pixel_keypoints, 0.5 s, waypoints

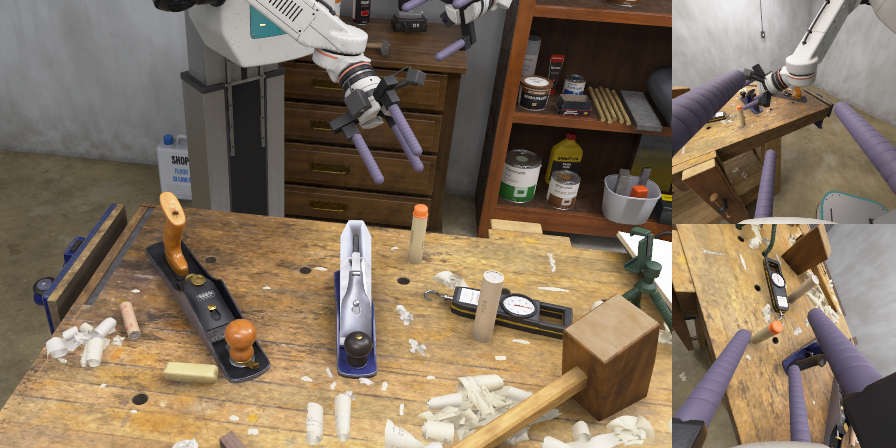R 111 -98 1161, 43 86 -28, 32 -43 -84, 78. L 189 -385 1357, -62 48 -62, -76 -55 33, 116. Camera 722, 4 -83 -56

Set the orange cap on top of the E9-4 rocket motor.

R524279502544392506569340499 L628172500569176500626224500
